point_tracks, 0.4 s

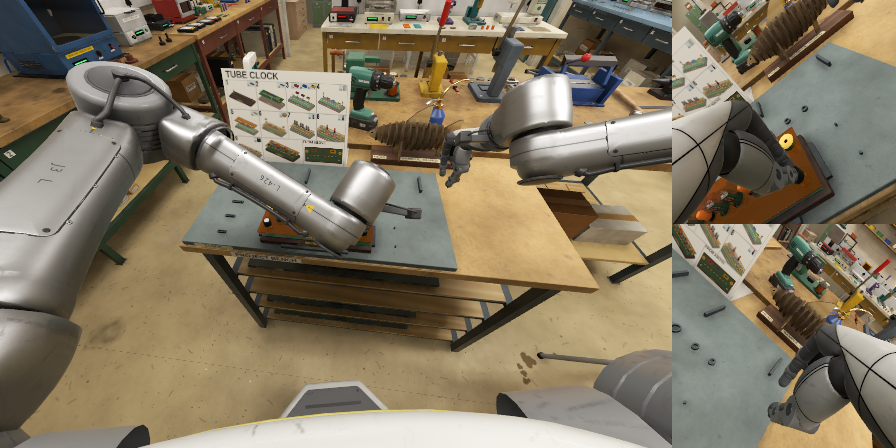R 264 -114 570, 0 64 77, -6 -76 64, 12, tips 15 31 134, 16 70 135, 7 47 80, -11 44 72. L 71 2 584, 0 65 76, -12 76 -64, 0, tips 17 -44 134, 18 -56 135, 7 -47 80, -11 -43 71. Base. Head -4 50. Camera 550, 0 -64 -77
0: (466.6, 127.7, 0.478)
1: (447.8, 179.6, 0.560)
2: (443.1, 171.1, 0.580)
3: (0.015, 0.031, 0.134)
4: (0.016, 0.070, 0.135)
5: (0.007, 0.047, 0.080)
6: (-0.011, 0.044, 0.072)
10: (369.4, 186.5, 0.493)
11: (363.6, 227.0, 0.578)
12: (364.0, 220.8, 0.591)
13: (0.017, -0.044, 0.134)
14: (0.018, -0.056, 0.135)
15: (0.007, -0.047, 0.080)
16: (-0.011, -0.043, 0.071)
base: (0.000, 0.000, 0.000)
head: (-0.071, 0.868)

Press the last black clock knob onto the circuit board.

0: (466.7, 127.6, 0.478)
1: (447.9, 179.6, 0.560)
2: (443.2, 171.2, 0.580)
3: (0.016, 0.031, 0.134)
4: (0.016, 0.071, 0.136)
10: (368.2, 192.8, 0.504)
11: (362.6, 231.6, 0.590)
12: (363.0, 225.4, 0.602)
13: (0.018, -0.051, 0.132)
14: (0.019, -0.047, 0.133)
15: (0.007, -0.047, 0.074)
16: (-0.011, -0.044, 0.067)
